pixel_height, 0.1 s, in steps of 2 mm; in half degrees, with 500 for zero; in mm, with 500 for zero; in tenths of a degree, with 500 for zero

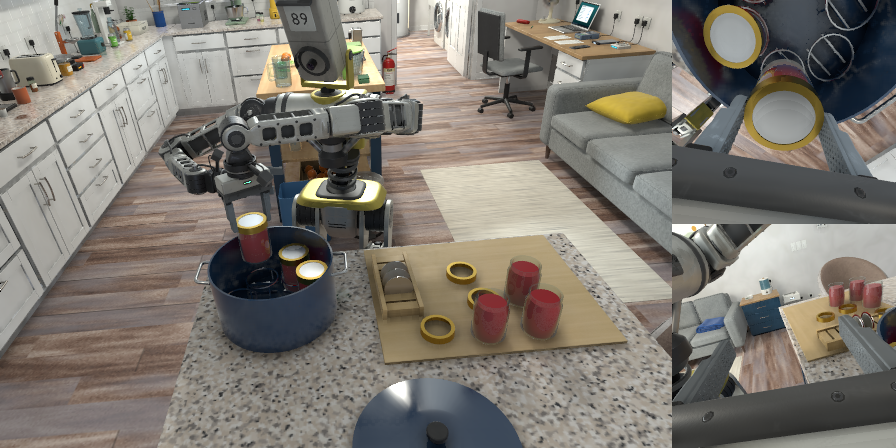R -198 534 1096, 100 0 -10, -10 -1 -100, 104. L -230 541 908, 0 100 0, -84 0 -54, 71. Base. Camera 1664, -3 53 85, 100 7 0

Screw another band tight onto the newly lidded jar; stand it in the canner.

R273179565500500500500 L253236538500500500491 B500500500
